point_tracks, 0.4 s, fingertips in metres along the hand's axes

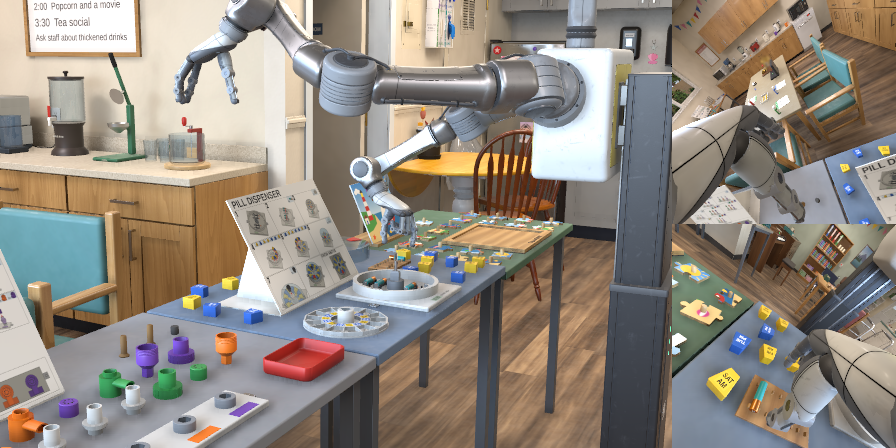R 185 49 2461, 0 99 17, 84 9 -53, 48, tips 11 7 134, 16 95 136, 7 48 80, -11 44 71. L -278 -279 1852, -1 98 19, 96 6 -28, 104, tips 9 10 133, 25 -112 135, 6 -113 135, -11 -113 131. Base. Camera 600, 0 -98 -20
0: (398.6, 199.1, 2.440)
1: (387.7, 238.3, 2.479)
2: (408.3, 240.8, 2.442)
3 thumb: (0.011, 0.007, 0.134)
4 index: (0.016, 0.095, 0.136)
5 middle: (0.007, 0.048, 0.080)
6 ring: (-0.011, 0.044, 0.071)
10: (208.2, 41.3, 1.829)
11: (235.2, 97.3, 1.835)
12: (184.1, 96.2, 1.870)
13 thumb: (0.009, 0.010, 0.133)
14 index: (0.025, -0.112, 0.135)
15 middle: (0.006, -0.113, 0.135)
16 ring: (-0.011, -0.113, 0.131)
base: (0.000, 0.000, 0.000)

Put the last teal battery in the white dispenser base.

0: (398.2, 203.0, 2.452)
1: (387.1, 241.7, 2.492)
2: (408.0, 244.2, 2.459)
3 thumb: (0.012, 0.006, 0.134)
4 index: (0.016, 0.094, 0.136)
10: (208.1, 41.3, 1.829)
11: (235.2, 97.2, 1.834)
12: (184.1, 96.3, 1.870)
